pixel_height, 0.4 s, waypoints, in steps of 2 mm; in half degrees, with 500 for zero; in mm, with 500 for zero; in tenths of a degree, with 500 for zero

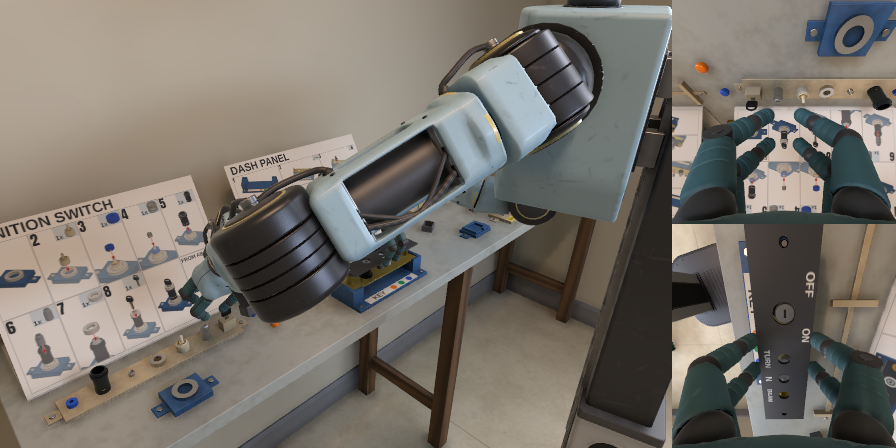R 106 551 980, 0 100 0, -70 0 72, 51, tips 18 -33 131, 19 34 131, -19 34 131, -19 -33 131. L -222 503 711, -37 84 39, -73 0 -68, 19, tips 19 18 131, 19 -18 131, -19 -17 131, -19 18 131. Base. Camera 1454, 0 44 90, 100 -1 0

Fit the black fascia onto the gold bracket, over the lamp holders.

R379253450500500500485t500511498i500482496m500482496r500519496 L209301476500500500500t499500499i500500500m500500500r500500500 B500500500
